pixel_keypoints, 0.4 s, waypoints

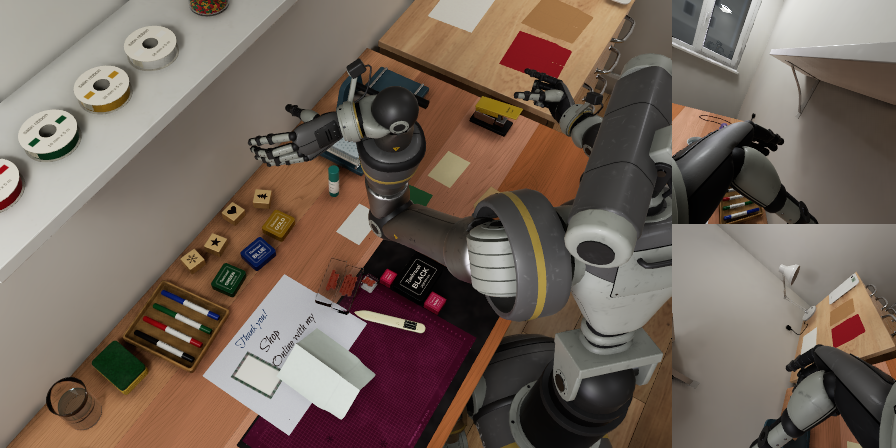R 378 -282 1310, -91 -35 23, 41 -62 67, 60, tips 13 -11 103, 13 88 104, 5 36 63, -8 33 56, -18 32 50. L -103 -160 1066, -80 -21 57, 54 -67 50, 81, tips 13 10 103, 18 -89 104, 3 -89 105, -11 -90 102, -24 -88 86. Camera 1267, -1 -55 -84

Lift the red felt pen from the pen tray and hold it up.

R745316500681305498690274502t500500500i500501500m500500500r500500500l500500500 L441417593420397603381440605
